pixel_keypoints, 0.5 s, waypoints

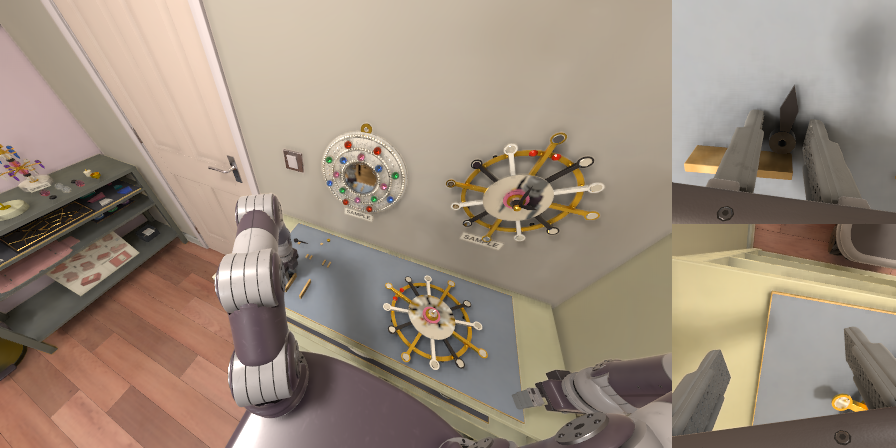R 499 436 545, 0 70 71, -100 -5 5, 94. L -190 203 912, 0 71 71, 49 -62 62, 34. Base. Camera 1609, 0 -71 -71

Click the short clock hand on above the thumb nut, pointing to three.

R740753500 L448546500454570488452575511 B500500500
